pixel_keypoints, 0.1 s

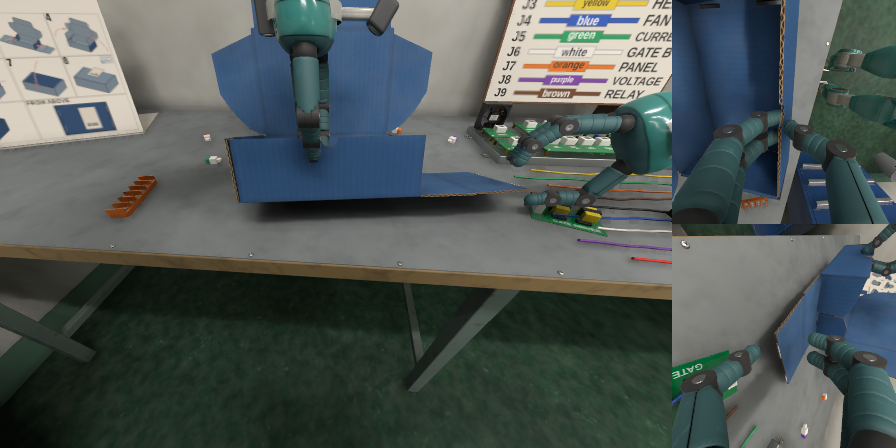R 275 -66 317, -78 33 53, -53 -80 -29, 52, tips 0 -35 145, 12 34 146, -12 34 146. L -27 -91 264, 1 83 56, 4 56 -83, 0, tips 0 7 144, 12 -7 146, -12 -7 146. Base. Head 0 42. Camera 1024, 0 -74 -67

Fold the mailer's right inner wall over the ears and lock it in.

R815362508693461503679400507t500500500i500500500m500500500 L468177499476387500477380500t500476486i500520489m500519490 B500500500 E500500
